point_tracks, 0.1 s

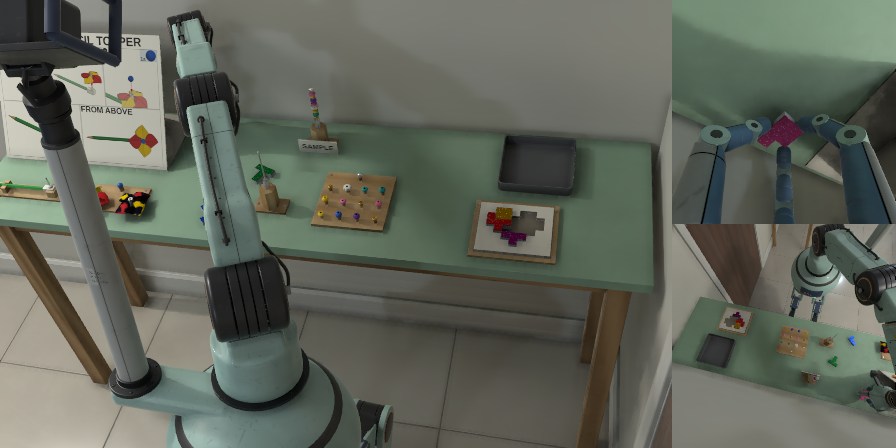R -282 -239 1903, 12 67 73, -97 -8 23, 36, tips 0 -25 146, 23 13 146, -22 13 147. Base. Camera 1239, -12 -67 -73
0: (201.5, 78.7, 1.815)
1: (225.0, 120.6, 1.897)
2: (202.5, 119.3, 1.910)
3: (0.000, -0.025, 0.146)
4: (0.023, 0.013, 0.146)
5: (-0.022, 0.013, 0.147)
base: (0.000, 0.000, 0.000)

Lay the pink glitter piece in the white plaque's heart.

0: (200.9, 76.1, 1.808)
1: (224.1, 118.1, 1.890)
2: (202.3, 116.7, 1.903)
4: (0.022, 0.013, 0.147)
5: (-0.021, 0.012, 0.146)
